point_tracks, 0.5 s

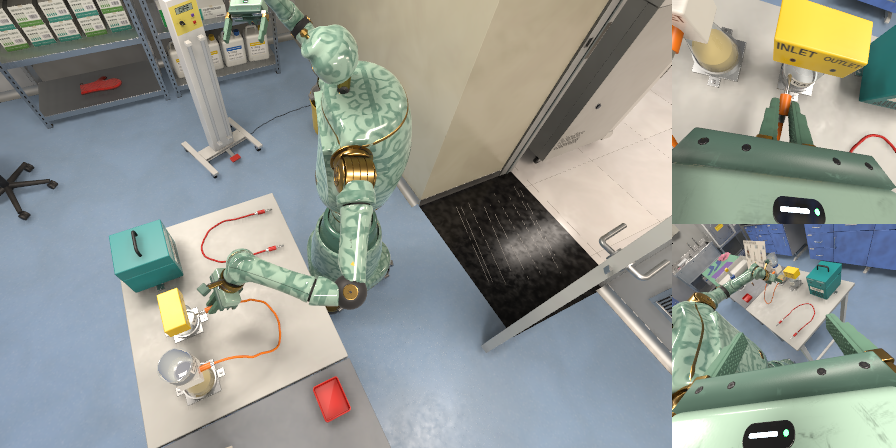R -291 -586 1135, -14 99 -10, -96 -11 24, 110. L -364 242 1056, -57 64 52, -43 -77 48, 14. Base. Camera 1162, 4 -54 -84
0: (248.8, 2.1, 1.147)
1: (261.5, 36.9, 1.120)
2: (224.3, 37.5, 1.151)
10: (227.8, 283.0, 0.993)
11: (209.6, 300.5, 1.064)
12: (212.6, 310.8, 1.047)
base: (0.000, 0.000, 0.000)

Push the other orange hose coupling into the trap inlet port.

0: (248.8, 2.1, 1.147)
1: (261.6, 36.9, 1.120)
2: (224.3, 37.5, 1.151)
10: (223.3, 284.9, 0.991)
11: (206.0, 304.5, 1.058)
12: (207.8, 310.6, 1.049)
base: (0.000, 0.000, -0.001)
